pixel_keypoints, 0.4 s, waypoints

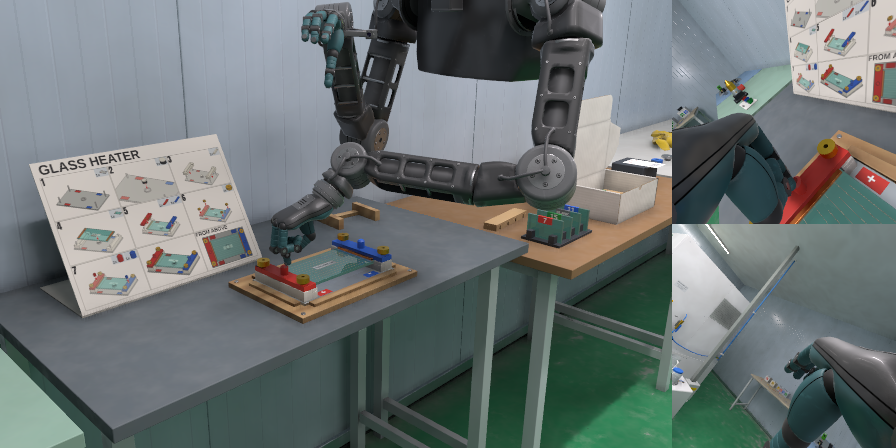R -20 -294 1199, -11 89 -45, -10 -46 -88, 96, tips 15 -12 123, 21 106 124, 4 106 125, -13 107 122. L -95 70 1284, -14 96 25, 89 1 46, 0, tips 21 -44 80, 18 -42 122, 6 -44 74, -10 -40 66. Base. Camera 546, 0 -95 -31

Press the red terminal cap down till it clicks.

R495181501492286501485222501 L460481507458570507449570507t500499500i499494502m500500500r500500500 B500500500
